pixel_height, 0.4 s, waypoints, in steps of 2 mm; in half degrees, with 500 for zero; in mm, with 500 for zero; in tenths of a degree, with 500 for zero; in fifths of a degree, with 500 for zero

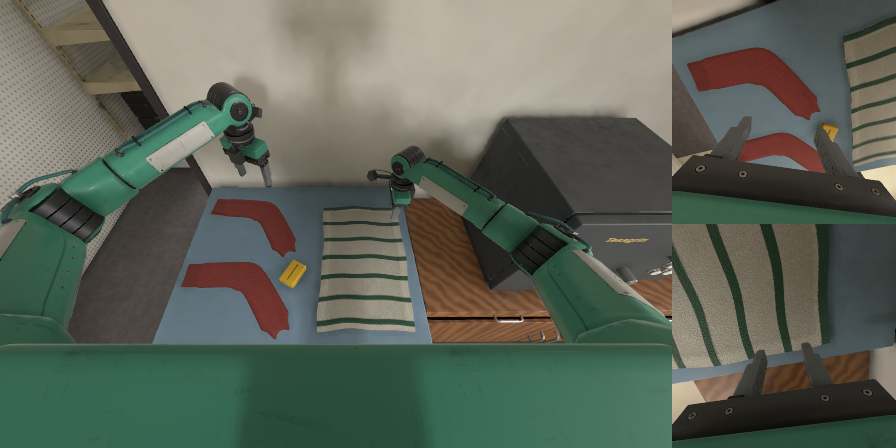R 195 659 528, -1 100 0, 2 0 100, 44. L -231 493 518, 0 100 -1, 90 0 -44, 80. Base. Head 0 54. Camera 1569, 0 81 58, 100 0 0

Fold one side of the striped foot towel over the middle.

R390200440501501499496 L290187500500550499482 B500500500
